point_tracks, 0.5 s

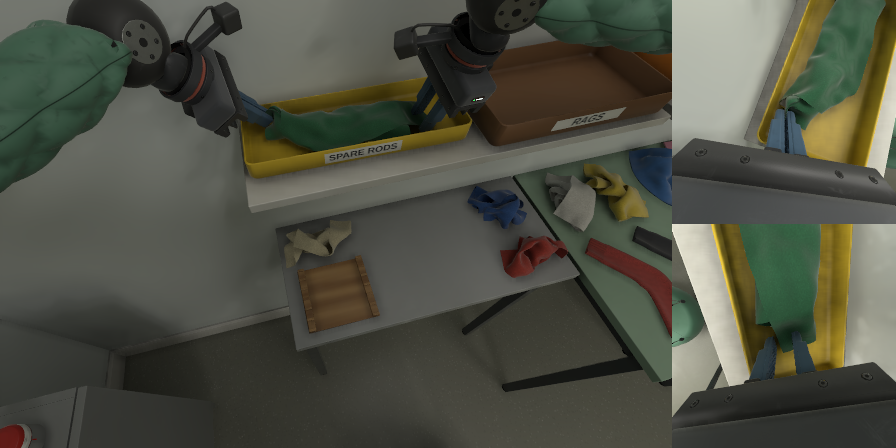R 141 -174 507, -17 31 93, -33 -91 25, 23. L -118 -172 505, 49 7 87, 38 88 -29, 2. Base. Camera 748, -3 -52 -85
0: (463.5, 54.3, 0.395)
1: (428.0, 126.2, 0.502)
2: (417.3, 104.2, 0.513)
10: (196.0, 80.3, 0.400)
11: (263.3, 120.9, 0.502)
12: (259.1, 110.1, 0.508)
base: (0.000, 0.000, 0.000)

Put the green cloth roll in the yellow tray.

0: (462.7, 55.0, 0.397)
1: (427.4, 126.5, 0.503)
2: (416.8, 104.5, 0.514)
10: (196.0, 80.4, 0.400)
11: (263.1, 120.4, 0.502)
12: (259.2, 110.6, 0.508)
